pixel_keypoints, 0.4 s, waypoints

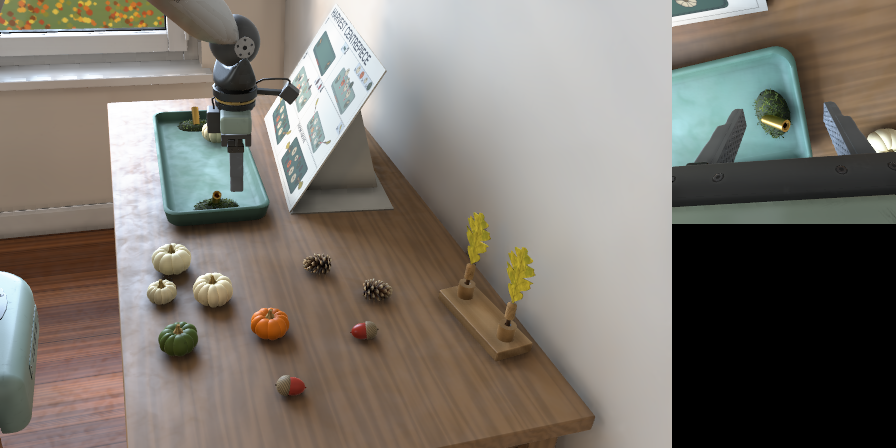R -167 -87 1167, -6 85 52, 14 53 -84, 74. Camera 635, 6 -85 -52

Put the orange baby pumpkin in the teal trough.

R414380384411465393418513387
